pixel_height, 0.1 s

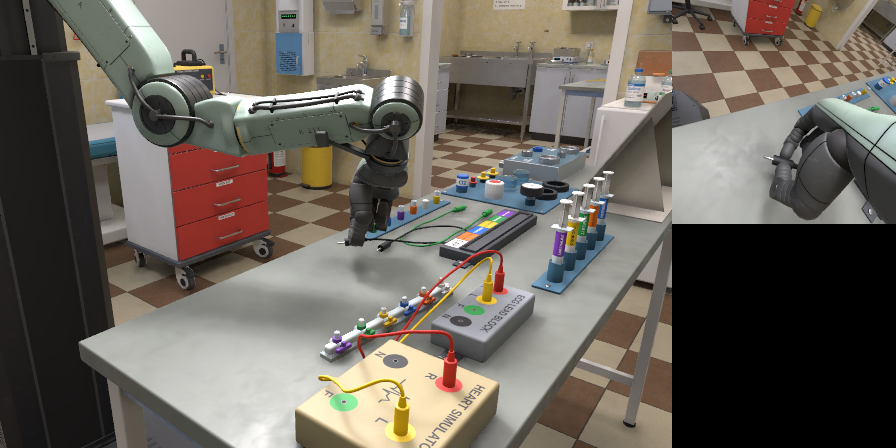R 35 339 857, -17 98 -14, 6 16 99, 0, tips 23 41 128, 26 66 130, 8 55 75, -13 51 67. Base. Camera 375, 0 33 94, 100 -1 0

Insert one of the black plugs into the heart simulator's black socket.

R355238059489513490499t501512494i501490494m500500500r500500500 B500500500
